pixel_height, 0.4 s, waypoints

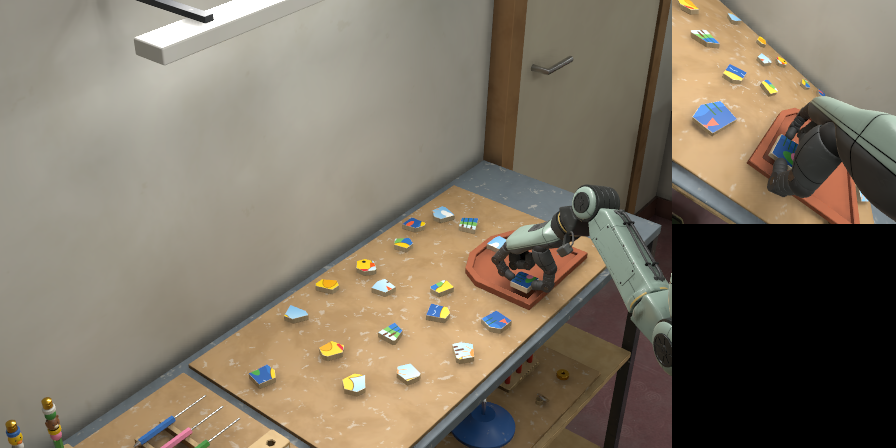R 363 1191 1598, 0 100 0, -80 0 60, 23, tips 22 27 129, 23 84 130, 8 54 76, -14 52 67. Base. Camera 1227, -1 54 84, 100 2 0

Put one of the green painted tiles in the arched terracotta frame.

R522288026500500500485t500506498i500495499m500500500r500500500
